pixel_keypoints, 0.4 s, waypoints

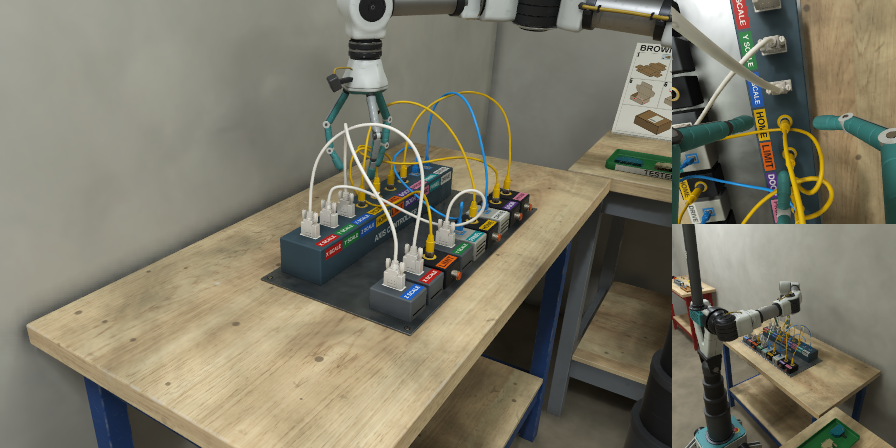R 51 -111 1158, 0 91 41, -29 -39 87, 74, tips 0 -44 200, 37 21 200, -37 21 199. Base. Camera 532, 0 -91 -41

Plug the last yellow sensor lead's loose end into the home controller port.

R528275479534384471519360487t500492500i507504500m491505500 B500500500
